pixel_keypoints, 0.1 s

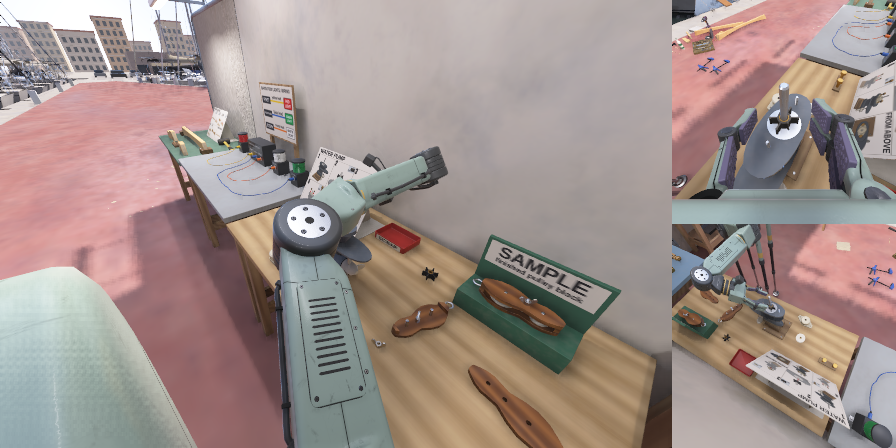R 19 -64 700, -78 28 55, 38 -49 78, 68. Base. Head 41 32. Camera 1369, 0 -85 -53

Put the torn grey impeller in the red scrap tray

R537451524496482529506465515 B500500500 E500500
